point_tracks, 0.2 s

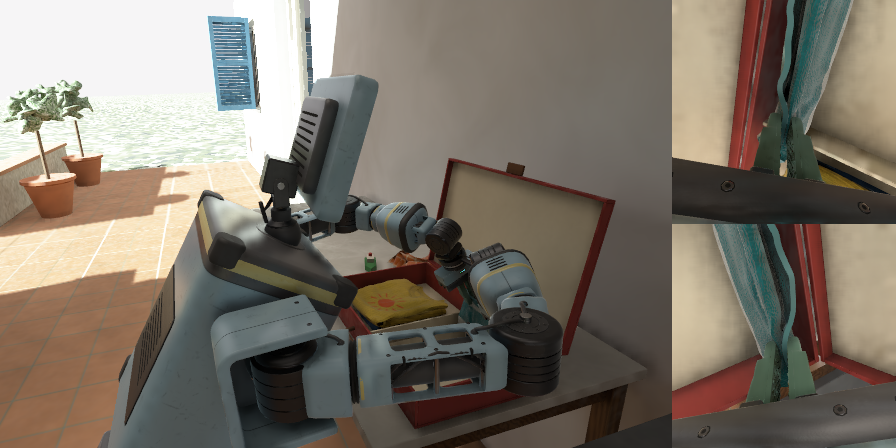R 419 247 983, 45 80 40, 83 -54 14, 9. L 359 197 1144, 45 80 41, -84 53 -13, 8. Base. Camera 1480, -3 -95 -31
0: (502.4, 292.7, 0.934)
1: (513.1, 334.6, 0.981)
2: (522.7, 327.4, 0.985)
10: (454.5, 262.5, 1.095)
11: (465.3, 299.5, 1.143)
12: (473.5, 293.8, 1.146)
base: (0.000, 0.000, 0.000)

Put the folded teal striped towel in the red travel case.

0: (494.9, 300.4, 0.933)
1: (507.4, 340.9, 0.980)
2: (515.6, 334.5, 0.984)
10: (447.8, 268.8, 1.095)
11: (460.1, 304.9, 1.142)
12: (467.5, 299.6, 1.145)
